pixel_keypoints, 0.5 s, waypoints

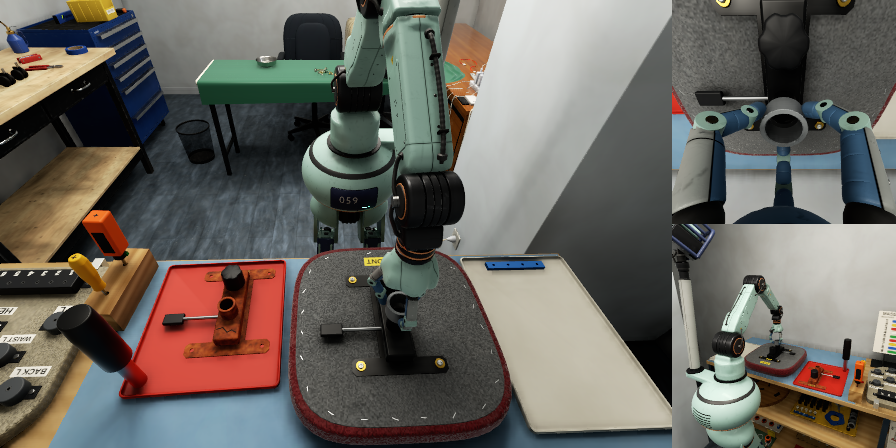R 120 152 594, -1 74 68, 88 32 -34, 47, tips 0 -31 146, 27 15 146, -28 15 146. Base. Camera 679, 1 -73 -68

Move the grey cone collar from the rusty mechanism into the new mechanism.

R572566518549617511575634520t500511496i487493496m514492495 B500500500
